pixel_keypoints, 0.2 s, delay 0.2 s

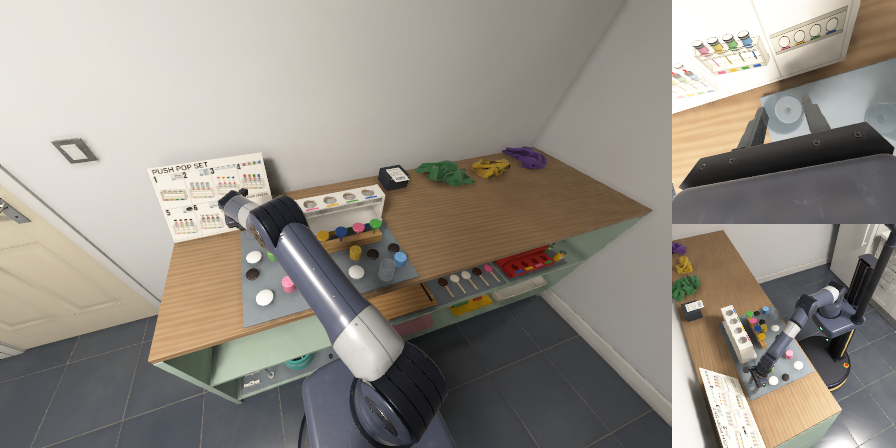R -355 7 937, -14 31 94, 96 -21 21, 50. Base. Head -17 46. Camera 743, 0 -70 -72

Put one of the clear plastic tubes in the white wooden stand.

R407464443406485451422480449 B500500500
